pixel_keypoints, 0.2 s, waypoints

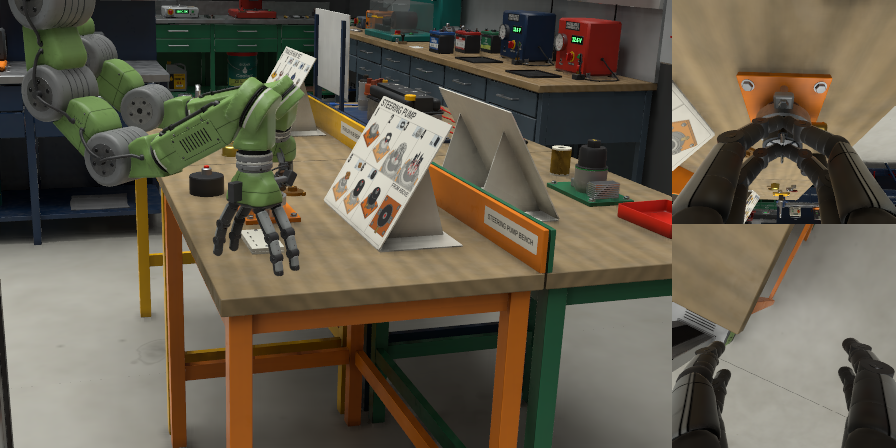R -136 53 1541, -2 96 28, 74 20 -64, 126, tips 18 -74 147, 18 74 147, -18 74 147, -18 -74 147. L -153 -91 2110, -15 71 69, -96 6 -28, 0, tips 18 5 146, 18 -7 147, -18 -8 147, -18 6 146. Base. Camera 589, 2 -96 -28

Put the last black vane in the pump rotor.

R418442500i500500500m500500500 L439382501t500494498i500507497m500508497r500493497 B500500500
